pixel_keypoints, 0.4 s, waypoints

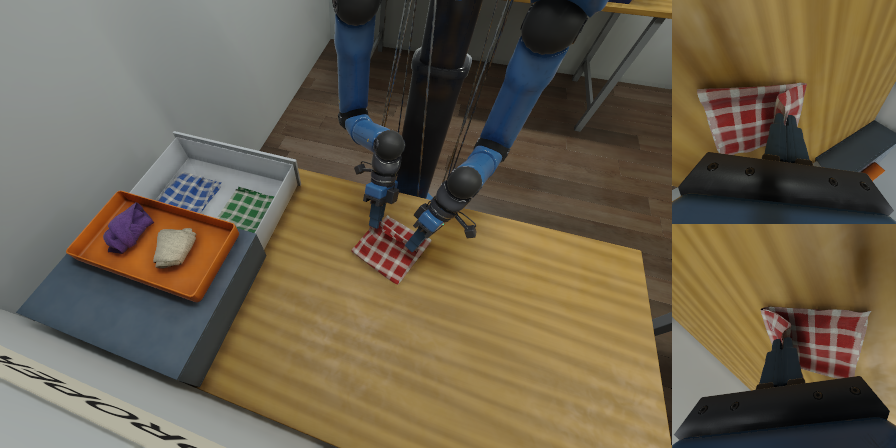R 112 -5 942, -10 87 48, 61 -33 72, 3. L 209 57 900, -40 68 61, -62 30 -73, 4. Base. Camera 885, -4 -54 -84

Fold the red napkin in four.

R552436555543495541548490548 L607479558580525547583521547 B500500500
